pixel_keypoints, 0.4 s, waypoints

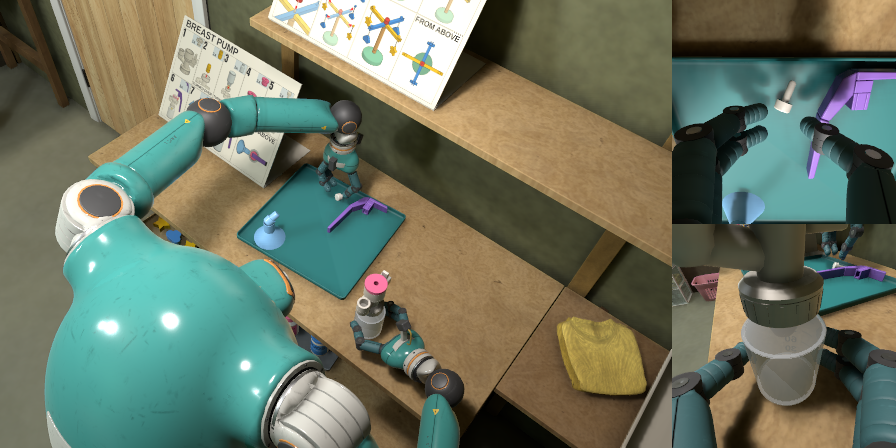R 72 200 1284, -55 -45 70, 83 -42 38, 55, tips 0 -36 145, 12 36 146, -12 37 146. L 6 -87 1489, -6 61 79, 81 49 -32, 29, tips 0 24 145, 12 -23 146, -12 -23 146. Base. Camera 1176, 6 -61 -79

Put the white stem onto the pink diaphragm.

R568689500521648502544628498t500527492i500478495m500476494 L504407515508463515494451514t500496500i500503500m500503500 B500500500
